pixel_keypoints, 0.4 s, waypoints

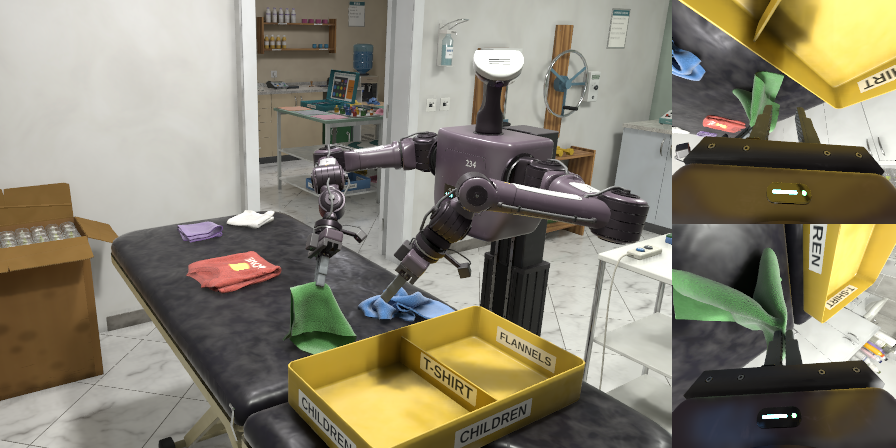R -40 140 1449, -14 90 -40, 38 -32 -87, 4. L 116 145 1294, -54 72 45, -36 28 -89, 33. Base. Camera 1576, 2 -95 -31

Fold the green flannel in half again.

R490525499485591483487587488 L586542499 B500500500
